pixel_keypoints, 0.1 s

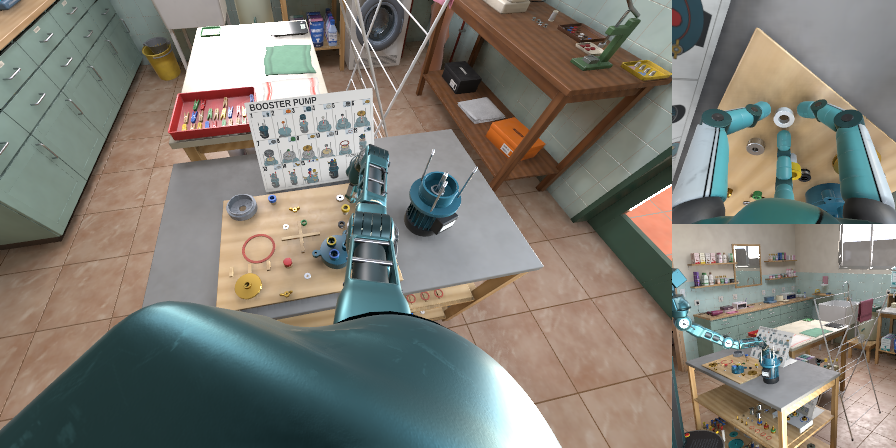R 81 -104 911, 0 54 84, 28 81 -52, 37, tips 0 -27 152, 23 13 152, -24 14 152. Base. Head 34 57. Camera 737, 0 -54 -84

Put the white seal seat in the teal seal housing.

R524419501518445504524466498t500500500i500500500m500500500 B500500500
